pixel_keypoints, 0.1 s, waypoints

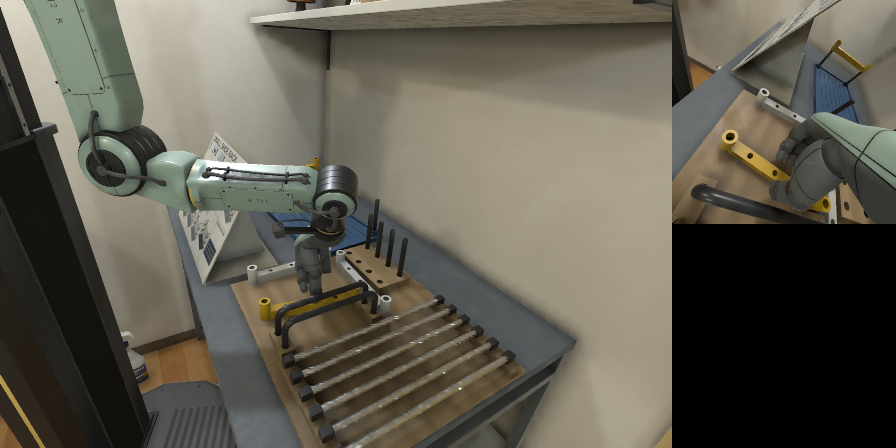R -52 140 719, 2 96 27, -31 -26 92, 31, tips 19 31 149, 30 81 150, 8 81 150, -13 48 80. Base. Camera 524, 5 -88 -46

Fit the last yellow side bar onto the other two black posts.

R473518502478605506472591498t500500500i500501500m500500500r500500499 B500500500
